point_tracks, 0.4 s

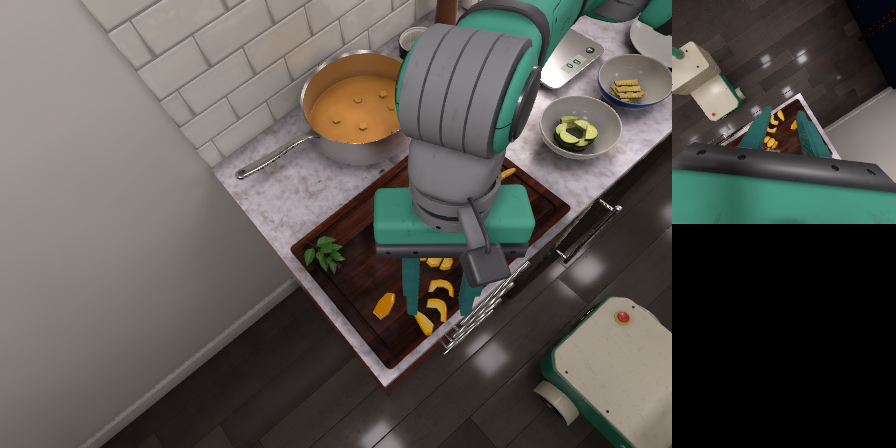R 117 89 480, 12 64 76, -99 2 15, 47. Camera 784, -15 -43 -89
0: (445.5, 236.0, 0.388)
1: (468.0, 300.8, 0.475)
2: (407.6, 300.1, 0.485)

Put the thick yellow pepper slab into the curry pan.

0: (380.2, 230.5, 0.462)
1: (399.5, 305.8, 0.533)
2: (349.0, 292.4, 0.550)
